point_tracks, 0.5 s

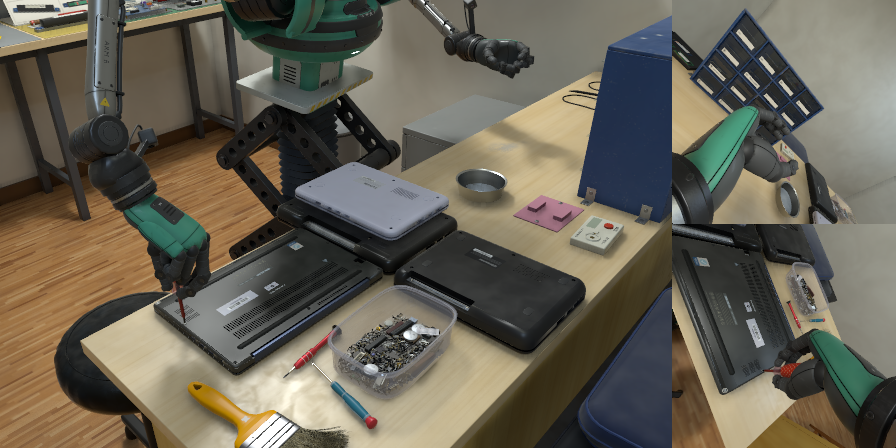R -218 84 832, -16 88 45, 97 21 -7, 10, tips 16 32 124, 24 58 125, 6 56 125, -10 43 56, -22 42 51. L 373 -357 1317, -19 52 -83, -98 -5 20, 42, tips 15 -18 124, 23 -75 126, 6 -75 125, -10 -40 66, -21 -39 60. Base. Camera 584, -2 -86 -51
0: (180.9, 206.4, 0.779)
1: (166.6, 281.6, 0.833)
2: (187.3, 286.4, 0.831)
3: (0.016, 0.032, 0.124)
4: (0.024, 0.058, 0.125)
5: (0.006, 0.056, 0.125)
6: (-0.010, 0.043, 0.056)
7: (-0.022, 0.042, 0.051)
10: (504.2, 43.9, 1.417)
11: (491.7, 59.2, 1.323)
12: (521.0, 59.2, 1.311)
13: (0.015, -0.018, 0.124)
14: (0.023, -0.075, 0.126)
15: (0.006, -0.075, 0.125)
16: (-0.010, -0.040, 0.066)
17: (-0.021, -0.039, 0.060)
base: (0.000, 0.000, 0.000)

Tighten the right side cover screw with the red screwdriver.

0: (176.8, 215.1, 0.766)
1: (172.2, 281.2, 0.841)
2: (179.3, 290.0, 0.829)
3: (0.019, 0.048, 0.119)
4: (0.023, 0.049, 0.122)
5: (0.006, 0.052, 0.123)
6: (-0.010, 0.044, 0.056)
7: (-0.021, 0.042, 0.050)
10: (504.2, 43.9, 1.416)
11: (491.7, 59.2, 1.323)
12: (521.1, 59.3, 1.311)
13: (0.015, -0.018, 0.125)
16: (-0.010, -0.041, 0.066)
